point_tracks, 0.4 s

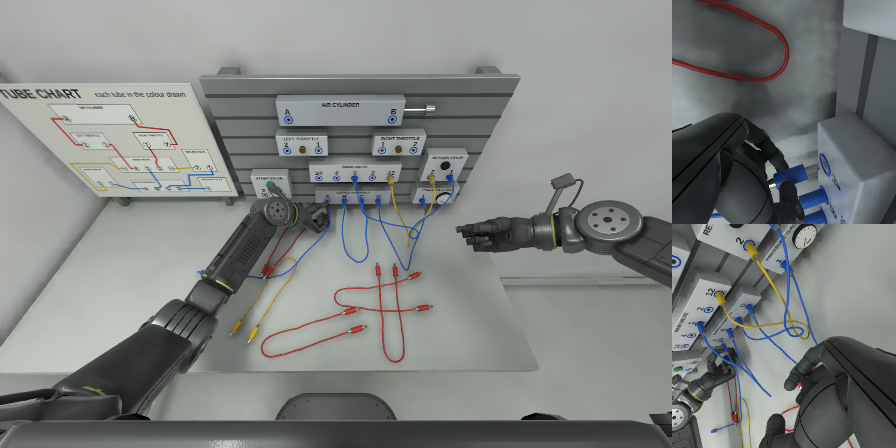R 239 10 495, -100 4 8, 8 9 99, 15, tips 14 21 90, 14 59 92, 5 37 62, -8 34 55, -18 33 50. L -13 -42 737, 85 -40 35, -1 -67 -75, 3, tips 14 -28 90, 16 -48 92, 5 -38 53, -8 -36 47, -19 -36 42. Base. Head 0 52. Camera 613, 0 -62 -78
0: (523.1, 225.7, 0.485)
1: (461.6, 227.4, 0.478)
2: (454.5, 228.6, 0.512)
3: (0.014, 0.021, 0.090)
4: (0.014, 0.059, 0.092)
5: (0.005, 0.037, 0.062)
6: (-0.008, 0.034, 0.055)
7: (-0.018, 0.033, 0.050)
10: (292.9, 225.2, 0.695)
11: (330.3, 205.6, 0.729)
12: (330.5, 211.2, 0.745)
13: (0.014, -0.028, 0.090)
14: (0.016, -0.048, 0.092)
15: (0.005, -0.038, 0.053)
16: (-0.008, -0.036, 0.047)
17: (-0.019, -0.036, 0.042)
base: (0.000, 0.000, 0.000)
head: (-0.001, 0.900)

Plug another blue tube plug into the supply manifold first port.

0: (523.2, 225.7, 0.484)
1: (461.6, 227.5, 0.477)
2: (454.6, 228.7, 0.511)
4: (0.013, 0.059, 0.092)
5: (0.005, 0.036, 0.062)
7: (-0.017, 0.032, 0.050)
10: (292.7, 224.2, 0.696)
11: (330.1, 205.1, 0.731)
12: (330.2, 210.0, 0.746)
13: (0.016, -0.035, 0.087)
14: (0.017, -0.041, 0.088)
16: (-0.008, -0.035, 0.047)
17: (-0.018, -0.036, 0.042)
head: (-0.002, 0.897)
